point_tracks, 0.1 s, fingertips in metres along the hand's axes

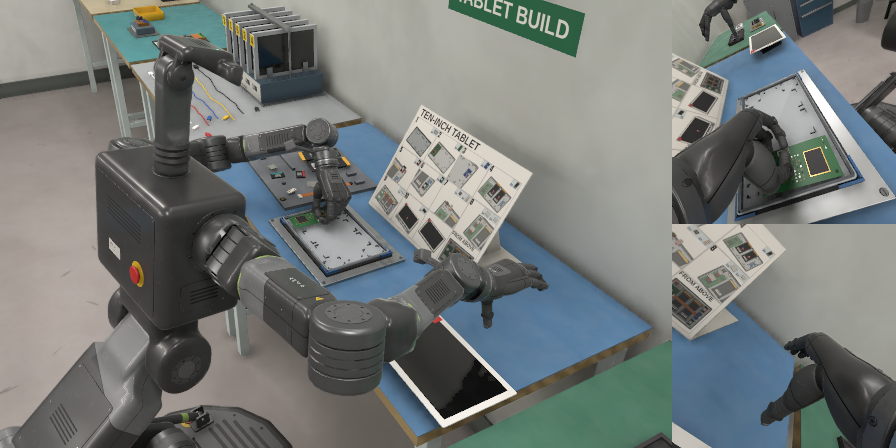R 326 146 1196, 36 65 67, 72 -65 24, 96, tips 15 -12 123, 21 106 124, 4 106 125, -13 107 122, -28 104 102. L -37 -4 1577, -24 88 40, -54 -47 70, 0, tips 17 -35 106, 21 -53 108, 7 -45 63, -10 -43 56, -22 -42 51. Base. Camera 878, 1 -84 -55
0: (495.0, 261.2, 1.116)
1: (486.9, 321.0, 1.182)
2: (527.3, 279.6, 1.210)
3 thumb: (0.015, -0.012, 0.123)
4 index: (0.021, 0.106, 0.124)
5 middle: (0.004, 0.106, 0.125)
6 ring: (-0.013, 0.107, 0.122)
7 little: (-0.028, 0.104, 0.102)
10: (331.7, 177.4, 1.529)
11: (318.0, 219.4, 1.584)
12: (322.3, 223.1, 1.570)
13 thumb: (0.017, -0.035, 0.106)
14 index: (0.021, -0.053, 0.108)
15 middle: (0.007, -0.045, 0.063)
16 ring: (-0.010, -0.043, 0.056)
17 little: (-0.022, -0.042, 0.051)
base: (0.000, 0.000, 0.000)

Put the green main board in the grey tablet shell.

0: (495.1, 261.3, 1.116)
1: (487.0, 321.1, 1.182)
2: (527.4, 279.7, 1.210)
10: (331.5, 177.4, 1.530)
11: (317.9, 219.5, 1.584)
12: (322.3, 223.1, 1.571)
13 thumb: (0.018, -0.042, 0.103)
14 index: (0.021, -0.047, 0.104)
16 ring: (-0.011, -0.043, 0.055)
